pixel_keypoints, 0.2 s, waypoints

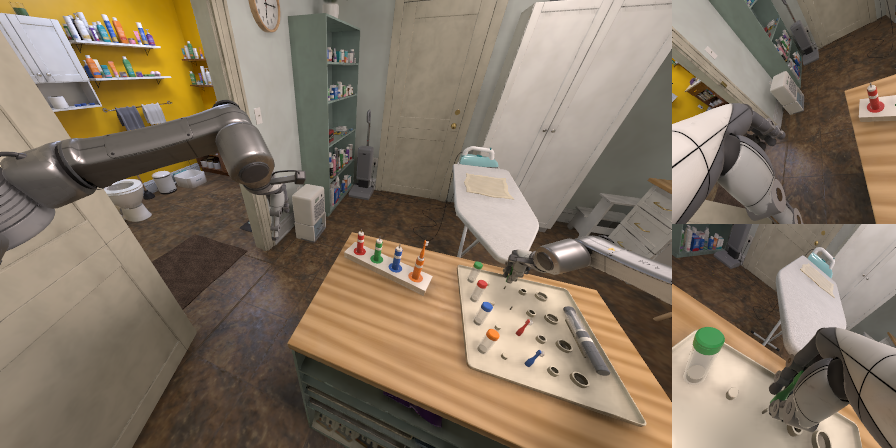R 604 182 779, 2 79 61, 40 -56 72, 7, tips 16 36 134, 26 57 136, 7 62 135, -10 44 71. L -143 -8 583, 0 82 57, 8 57 -82, 104, tips 9 10 133, 25 -112 135, 6 -113 135, -11 -113 131. Base. Camera 663, 0 -82 -57

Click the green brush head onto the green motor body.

R684522477668565483667560474t502514496i498497497m500492498r500500497 L437429500 B500500500
